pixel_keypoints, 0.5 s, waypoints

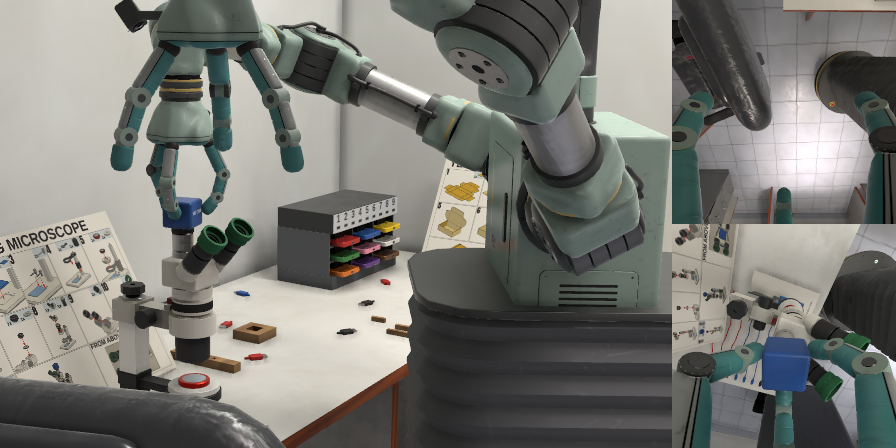R -216 -26 1497, -2 98 21, 75 16 -64, 47, tips 0 -30 145, 30 18 146, -25 14 145. L -108 -65 935, -1 98 21, 0 -21 98, 142, tips 0 82 147, 71 -41 147, -71 -41 147. Base. Camera 638, 2 -98 -21

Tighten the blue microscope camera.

R345345500344466502347477498t500503499i490495497m504497499 L373181500386371500364408500 B500500500
